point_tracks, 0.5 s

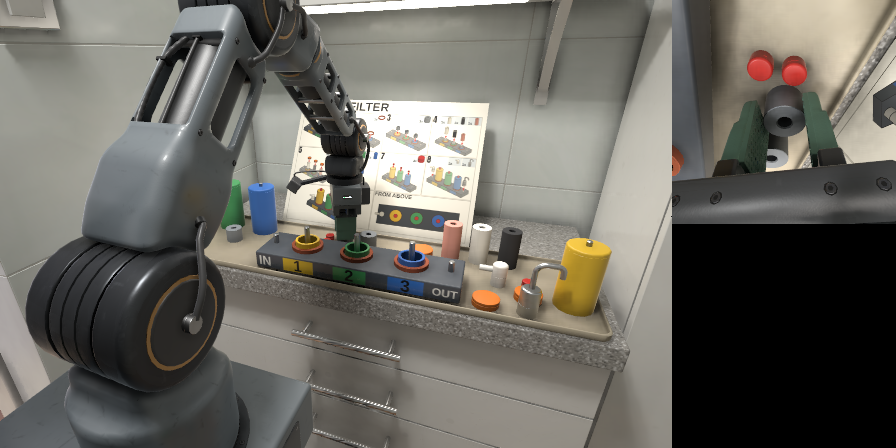R 19 11 790, 2 92 40, -8 -40 91, 32. Camera 364, -2 -91 -40
0: (343.7, 171.3, 0.741)
1: (345.4, 233.6, 0.766)
2: (342.9, 223.1, 0.814)

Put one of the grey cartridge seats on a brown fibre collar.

0: (343.3, 166.9, 0.737)
1: (344.9, 229.3, 0.763)
2: (342.6, 219.8, 0.807)
